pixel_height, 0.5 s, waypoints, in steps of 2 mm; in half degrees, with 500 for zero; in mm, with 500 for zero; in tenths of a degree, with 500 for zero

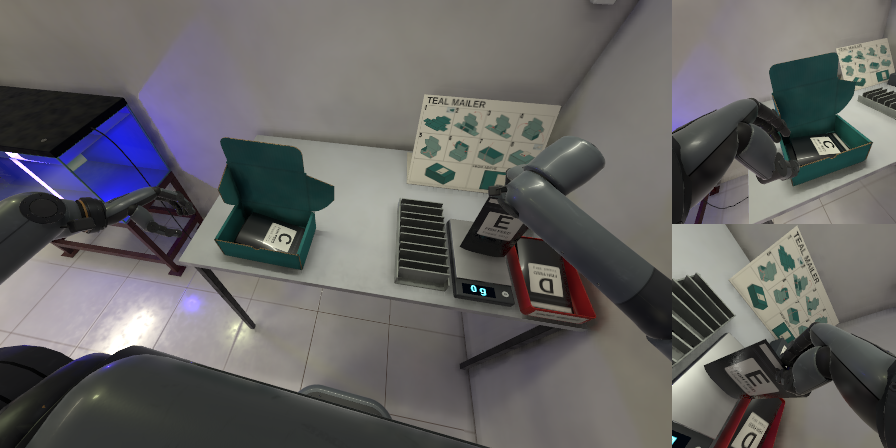R 416 450 404, 33 94 -7, 18 1 98, 0, tips 17 41 122, 24 53 124, 6 52 123, -13 50 121. L -351 460 363, 52 85 6, -18 18 -97, 40, tips 17 -19 123, 26 -75 125, 6 -75 124, -15 -75 121. Base. Camera 1464, 0 79 61, 100 0 0

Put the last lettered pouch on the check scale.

R512206502500500500500t500499500i500502500m500501500r500501500 L180220502500500500501t500500500i500500500m500500500r500500500 B500500500
